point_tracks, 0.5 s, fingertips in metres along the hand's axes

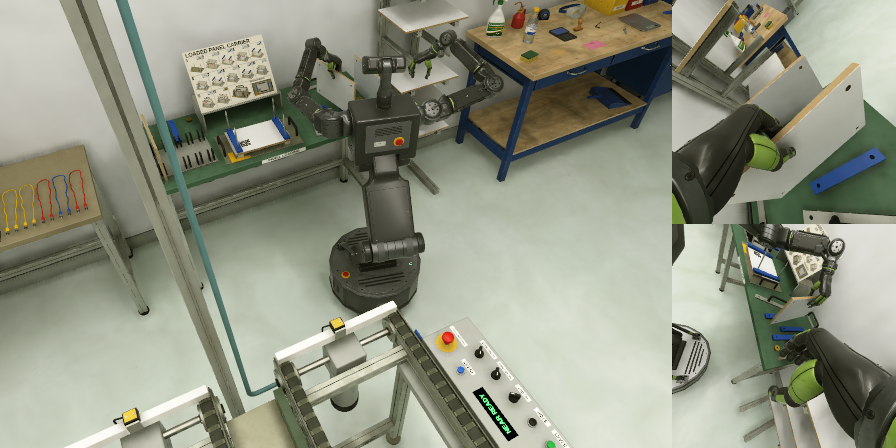R 405 -718 2413, 1 68 74, -97 -17 17, 51, tips 15 14 124, 21 79 125, 4 80 125, -13 80 121, -28 82 110. L -4 -775 2607, 4 67 74, -88 37 -29, 5, tips 18 -37 124, 21 -58 127, 4 -56 125, -12 -52 121, -26 -51 109. Base. Camera 2442, -1 -68 -73
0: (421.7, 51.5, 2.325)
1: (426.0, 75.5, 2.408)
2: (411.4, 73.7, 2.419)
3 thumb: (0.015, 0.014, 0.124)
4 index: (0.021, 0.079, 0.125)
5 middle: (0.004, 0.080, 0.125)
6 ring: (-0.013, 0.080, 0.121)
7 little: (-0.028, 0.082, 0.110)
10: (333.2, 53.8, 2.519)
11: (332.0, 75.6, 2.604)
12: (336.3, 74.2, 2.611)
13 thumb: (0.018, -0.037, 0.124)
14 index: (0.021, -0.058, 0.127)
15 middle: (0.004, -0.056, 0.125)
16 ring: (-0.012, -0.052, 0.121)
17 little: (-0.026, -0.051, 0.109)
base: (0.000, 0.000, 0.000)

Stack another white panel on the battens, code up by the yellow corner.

0: (421.5, 51.6, 2.324)
1: (425.8, 75.5, 2.406)
2: (411.3, 73.8, 2.418)
4 index: (0.021, 0.080, 0.125)
5 middle: (0.005, 0.080, 0.126)
10: (312.9, 52.6, 2.413)
11: (318.4, 70.4, 2.518)
12: (320.9, 67.5, 2.521)
13 thumb: (0.019, -0.078, 0.100)
14 index: (0.019, -0.029, 0.112)
15 middle: (0.004, -0.047, 0.121)
16 ring: (-0.012, -0.047, 0.119)
17 little: (-0.027, -0.051, 0.109)
